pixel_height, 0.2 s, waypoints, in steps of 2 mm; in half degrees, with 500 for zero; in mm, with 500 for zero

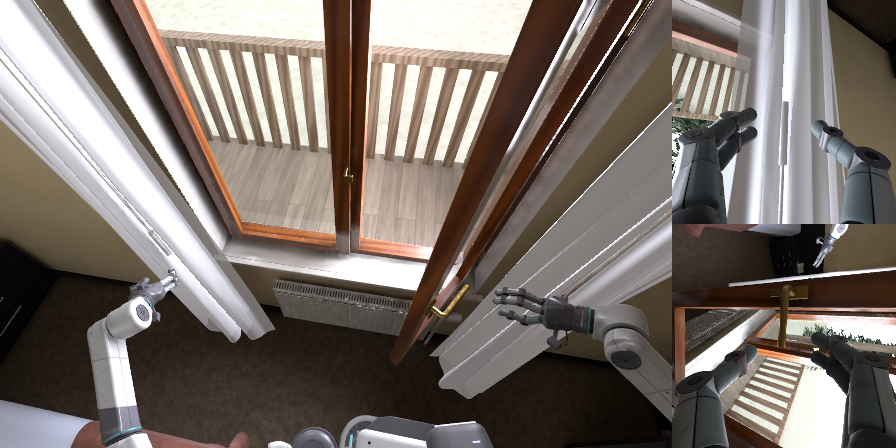R 386 863 321, -83 42 37, -38 -91 18, 59, tips 0 -39 145, 12 37 147, -12 38 146. L -576 1005 472, -19 62 76, -97 0 -24, 60, tips 0 39 146, 12 -38 147, -12 -38 147. Camera 2210, -2 83 55, 100 3 0

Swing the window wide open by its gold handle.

done
